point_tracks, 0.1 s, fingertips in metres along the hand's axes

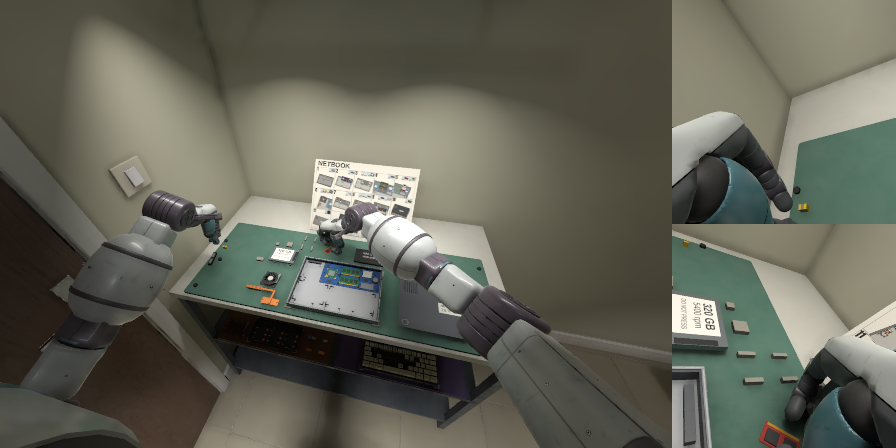R -24 95 967, -7 77 63, -63 -52 57, 14, tips 24 34 133, 26 83 135, 9 55 93. L -409 42 828, -2 71 71, 22 69 -68, 2, tips 22 -42 153, 24 -74 155, 9 -55 92. Base. Head 13 41. Camera 722, 0 -76 -65
0: (330.5, 223.7, 0.891)
1: (331.5, 249.4, 0.957)
2: (326.2, 244.5, 0.977)
3 thumb: (0.024, 0.034, 0.133)
4 index: (0.026, 0.083, 0.135)
5 middle: (0.009, 0.055, 0.093)
10: (201.8, 209.0, 0.743)
11: (214.4, 237.7, 0.821)
12: (215.2, 233.0, 0.835)
13 thumb: (0.022, -0.042, 0.153)
14 index: (0.024, -0.074, 0.155)
15 middle: (0.009, -0.055, 0.092)
base: (0.000, 0.000, 0.000)
head: (0.224, 0.714)

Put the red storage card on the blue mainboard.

0: (330.4, 225.4, 0.896)
1: (331.3, 250.8, 0.963)
2: (326.0, 245.9, 0.982)
10: (201.6, 208.8, 0.743)
11: (214.4, 237.4, 0.821)
12: (215.1, 232.9, 0.835)
head: (0.223, 0.714)
